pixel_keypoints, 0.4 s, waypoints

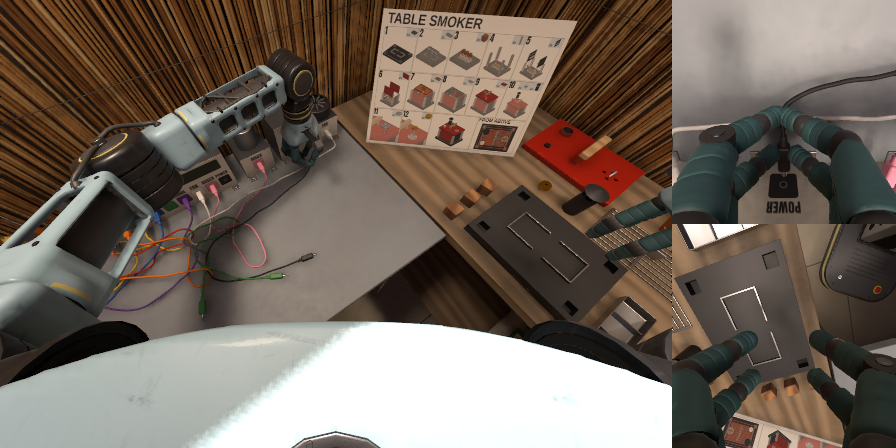R 421 19 359, 0 45 89, -95 27 -13, 40, tips 18 -28 131, 19 28 131, -19 28 131, -19 -29 131. L -83 -172 645, 0 46 89, -83 50 -26, 0, tips 18 2 130, 19 -6 132, -19 -10 130, -19 10 130. Base. Head 0 63. Camera 543, 0 -45 -89

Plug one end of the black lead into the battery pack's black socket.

R884448500801509501767528499i500500500m500500500r500499500 L461344506464402506470397506t500464467i500549443m500547450r500452450 B500500500
